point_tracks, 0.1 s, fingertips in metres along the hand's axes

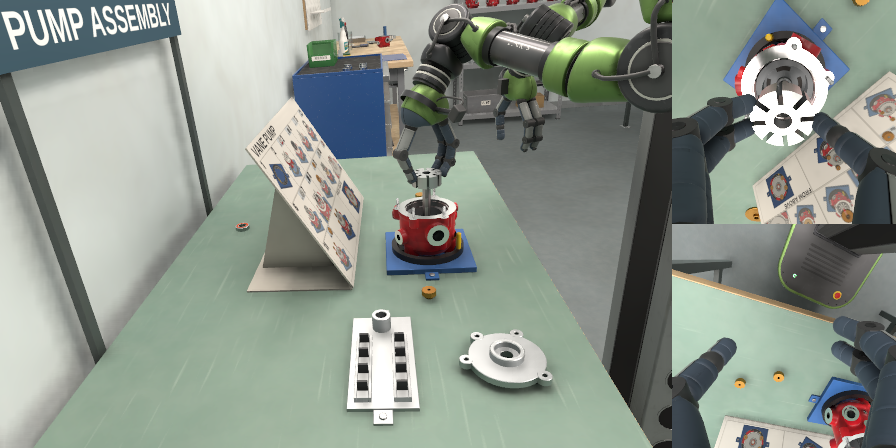R 393 -188 1100, 8 91 41, 31 37 -88, 82, tips 0 -51 145, 12 49 146, -12 49 146. L 163 -96 904, 9 90 42, -86 29 -43, 46, tips 0 32 145, 12 -31 146, -12 -31 146. Base. Camera 1319, -9 -91 -41
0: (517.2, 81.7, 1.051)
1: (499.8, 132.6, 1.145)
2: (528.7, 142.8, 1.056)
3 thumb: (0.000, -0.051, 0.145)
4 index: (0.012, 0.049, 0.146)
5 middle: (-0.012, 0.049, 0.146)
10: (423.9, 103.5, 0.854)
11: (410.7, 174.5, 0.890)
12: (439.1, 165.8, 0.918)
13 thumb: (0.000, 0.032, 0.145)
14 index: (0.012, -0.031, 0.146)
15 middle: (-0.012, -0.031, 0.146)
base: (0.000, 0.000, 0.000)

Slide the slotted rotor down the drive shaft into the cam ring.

0: (517.3, 81.6, 1.051)
1: (499.8, 132.6, 1.146)
2: (528.9, 142.8, 1.055)
3 thumb: (0.000, -0.050, 0.145)
10: (424.1, 108.4, 0.857)
11: (414.1, 177.9, 0.897)
12: (436.1, 171.0, 0.918)
13 thumb: (0.000, 0.011, 0.139)
14 index: (0.012, -0.013, 0.141)
15 middle: (-0.012, -0.014, 0.142)
